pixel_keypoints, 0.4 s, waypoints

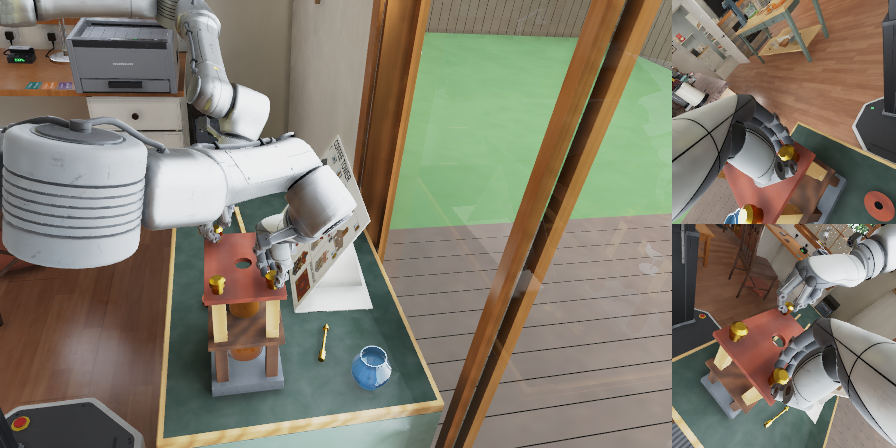R -107 88 874, -9 82 56, -52 -52 68, 18, tips 16 33 134, 25 69 135, 7 67 135, -11 46 60. L -230 9 969, -8 82 57, 28 -53 80, 19, tips 16 -33 134, 25 -68 135, 7 -68 135, -11 -46 60. Base. Camera 866, 9 -82 -57

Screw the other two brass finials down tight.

R439491499436583505439571497t502525491i498488496m499490496r500500500 L375427498385506489373511508t501476491i498513496m500512495r500500500 B500500500
